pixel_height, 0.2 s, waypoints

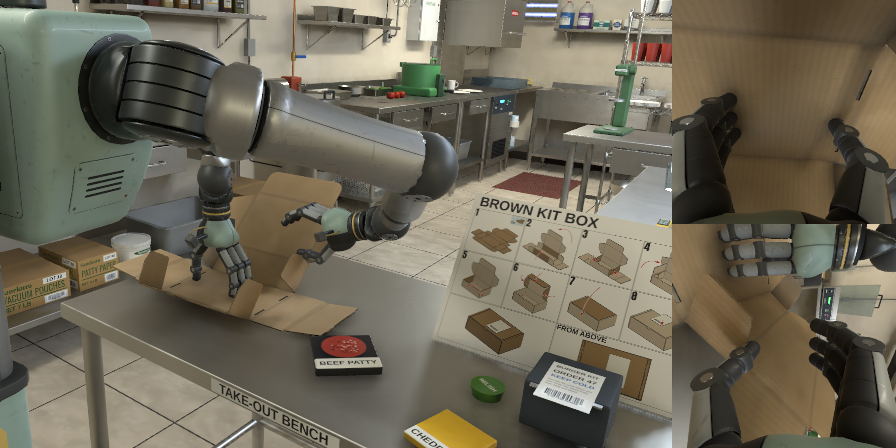R -63 422 1261, -81 33 48, -30 -94 15, 57, tips 0 -38 145, 23 38 146, 0 38 147, -23 38 147. L -238 527 1241, 1 100 0, -86 1 51, 107, tips 0 63 145, 23 -60 147, 0 -62 147, -23 -60 147. Base. Camera 546, 1 30 96, 100 -5 0

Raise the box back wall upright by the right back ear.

R289237126498500501502t500498501i500501500m500500500r500500499 L216286004500500500485t500494502i500495500m500501500r500500500 B500500500
